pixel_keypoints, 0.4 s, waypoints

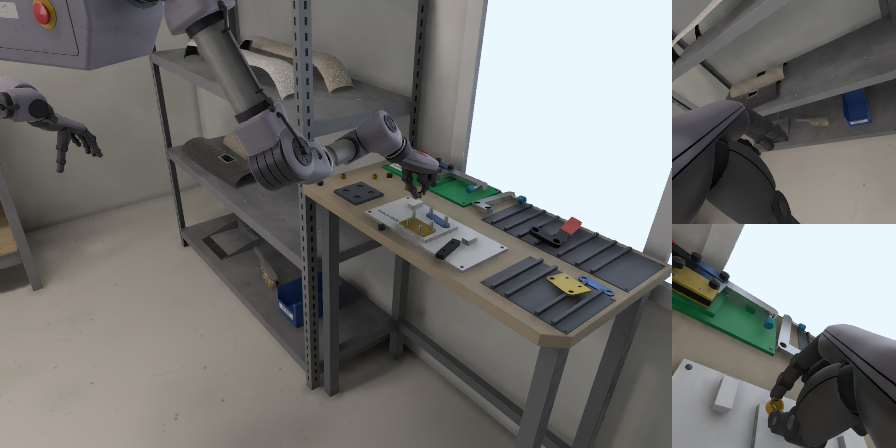R 210 -79 1285, 13 84 52, 93 -29 24, 2, tips 13 35 124, 21 58 125, 5 45 63, -12 42 56, -28 39 52. L -671 -167 1344, 0 87 49, -40 45 -80, 96, tips 15 12 123, 26 -105 124, 5 -106 125, -16 -106 122, -40 -102 103. Base. Camera 628, 0 -87 -49

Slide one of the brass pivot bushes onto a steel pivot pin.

R591394482590462484595460483t505515495i499485494m500500500r500500500l500499500 L232337500226415500261392500 B500500500
